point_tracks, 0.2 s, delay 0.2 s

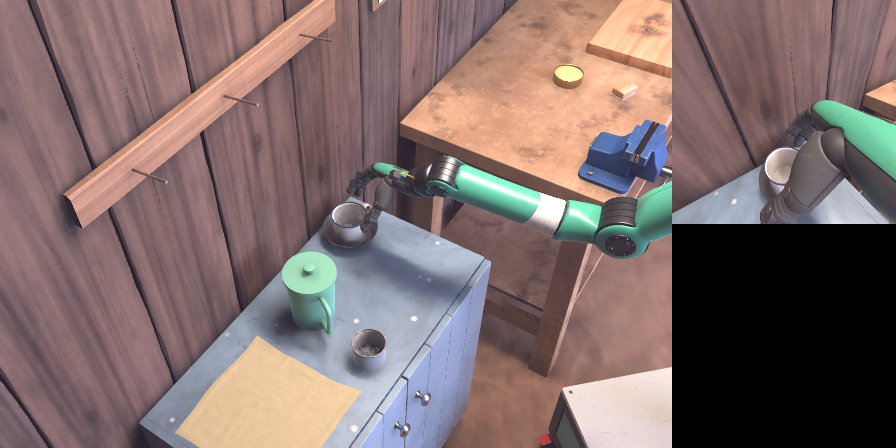R 59 -42 1768, -56 65 51, -20 -71 68, 104, tips 22 -5 153, 30 120 155, 6 120 155. Camera 1414, -4 -68 -73
0: (390.2, 170.5, 1.707)
1: (365.7, 223.7, 1.726)
2: (354.3, 187.5, 1.811)
3: (0.022, -0.005, 0.153)
4: (0.030, 0.120, 0.155)
5: (0.006, 0.120, 0.155)

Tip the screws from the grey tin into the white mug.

0: (403.2, 204.1, 1.669)
1: (373.7, 256.7, 1.673)
2: (358.7, 218.8, 1.758)
